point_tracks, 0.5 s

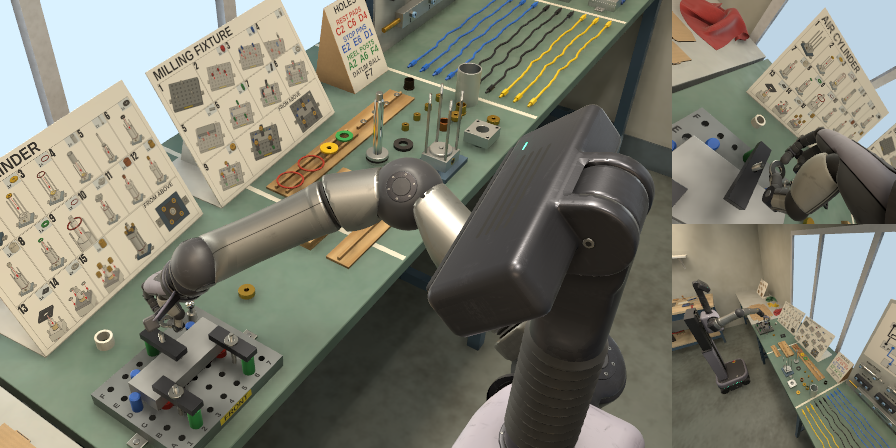R -259 149 1179, 1 76 65, -71 -46 54, 8, tips 15 24 91, 15 52 92, 5 37 55, -9 35 49. Base. Camera 1819, -1 -76 -65
0: (153.3, 263.1, 1.101)
1: (171.5, 324.8, 1.172)
2: (160.6, 315.1, 1.187)
3: (0.015, 0.024, 0.091)
4: (0.015, 0.052, 0.092)
5: (0.005, 0.037, 0.055)
6: (-0.009, 0.035, 0.049)
base: (0.000, 0.000, 0.000)

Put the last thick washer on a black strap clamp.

0: (146.5, 270.7, 1.098)
1: (163.0, 330.7, 1.170)
2: (154.9, 324.0, 1.181)
3: (0.015, 0.027, 0.089)
4: (0.016, 0.048, 0.090)
5: (0.005, 0.037, 0.056)
6: (-0.009, 0.034, 0.049)
